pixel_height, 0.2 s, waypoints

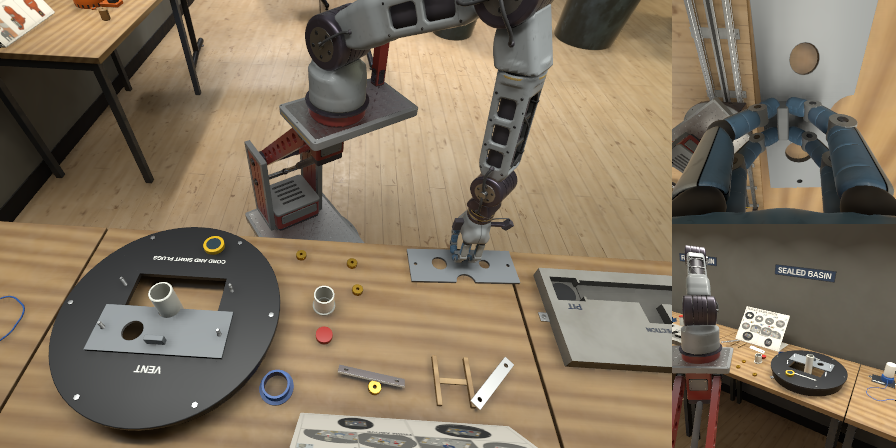R 363 810 611, 0 100 0, 0 0 -100, 5, tips 18 -11 146, 18 10 146, -18 9 146, -18 -12 146. Base. Camera 836, 2 75 66, 100 -3 0

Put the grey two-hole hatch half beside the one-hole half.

R460251032500500499495t500531480i500458468m500457466r500544467 B500500500
